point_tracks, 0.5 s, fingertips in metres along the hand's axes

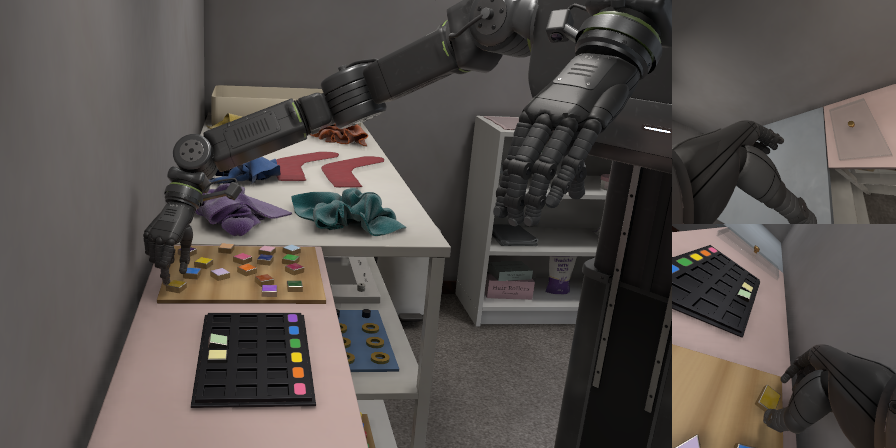R -271 83 1204, -5 95 32, -34 28 -90, 24, tips 12 14 104, 13 64 105, 5 36 62, -9 34 55, -18 33 50. L 170 -22 583, -5 95 32, 75 -18 64, 81, tips 13 10 103, 18 -89 104, 3 -90 105, -11 -90 102, -24 -88 86. Base. Camera 519, 5 -95 -32
0: (171.9, 204.0, 1.166)
1: (180.8, 267.7, 1.223)
2: (166.7, 276.7, 1.184)
3 thumb: (0.012, 0.014, 0.104)
4 index: (0.013, 0.064, 0.105)
5 middle: (0.005, 0.036, 0.062)
6 ring: (-0.009, 0.034, 0.055)
7 little: (-0.018, 0.033, 0.050)
10: (565.5, 45.1, 0.544)
11: (576.2, 187.0, 0.615)
12: (506.2, 206.2, 0.551)
13 thumb: (0.013, 0.010, 0.103)
14 index: (0.018, -0.089, 0.104)
15 middle: (0.003, -0.090, 0.105)
16 ring: (-0.011, -0.090, 0.102)
17 little: (-0.024, -0.088, 0.086)
base: (0.000, 0.000, 0.000)

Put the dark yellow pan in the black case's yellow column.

0: (172.8, 210.9, 1.169)
1: (180.1, 274.5, 1.224)
2: (168.4, 282.4, 1.191)
3 thumb: (0.012, 0.019, 0.105)
4 index: (0.013, 0.059, 0.105)
7 little: (-0.018, 0.033, 0.049)
10: (565.6, 45.0, 0.544)
11: (576.3, 186.8, 0.615)
12: (506.3, 206.1, 0.551)
